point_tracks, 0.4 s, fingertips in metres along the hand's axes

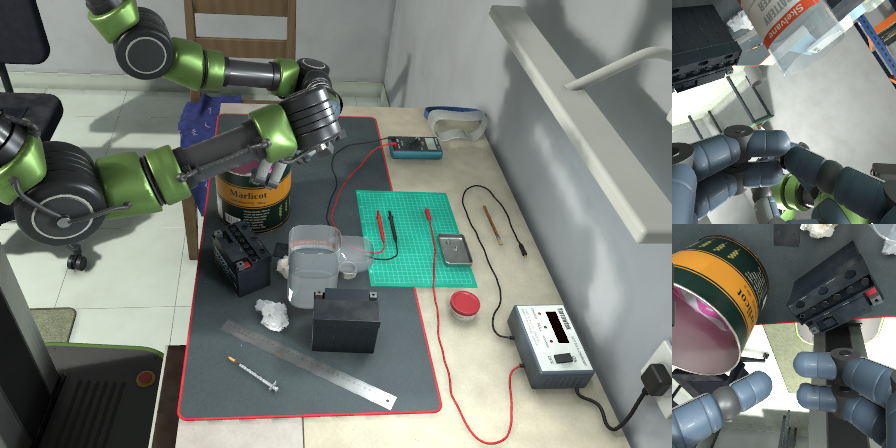R -132 -94 1029, -44 51 74, -5 81 -59, 14, tips 0 -16 129, 12 14 131, -12 15 131. L -62 -122 1073, -27 85 -45, 74 -12 -66, 0, tips 0 9 130, 12 -5 129, -12 -8 131. Base. Camera 862, 7 -74 -67
0: (286.2, 127.6, 0.940)
1: (261.7, 163.1, 1.039)
2: (259.2, 177.4, 1.019)
3 thumb: (0.000, -0.016, 0.129)
4 index: (0.012, 0.014, 0.131)
5 middle: (-0.012, 0.015, 0.131)
10: (319.6, 108.3, 1.128)
11: (305.4, 156.4, 1.066)
12: (297.8, 158.5, 1.080)
13 thumb: (0.000, 0.009, 0.130)
14 index: (0.012, -0.005, 0.129)
15 middle: (-0.012, -0.008, 0.131)
base: (0.000, 0.000, 0.000)

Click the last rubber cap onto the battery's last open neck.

0: (304.0, 132.7, 0.916)
1: (276.4, 145.4, 1.024)
2: (271.4, 162.2, 1.013)
3 thumb: (0.000, -0.016, 0.130)
4 index: (0.012, 0.015, 0.131)
10: (317.4, 106.5, 1.160)
11: (310.4, 143.1, 1.075)
12: (301.8, 146.8, 1.085)
13 thumb: (0.000, 0.006, 0.128)
15 middle: (-0.012, -0.003, 0.128)
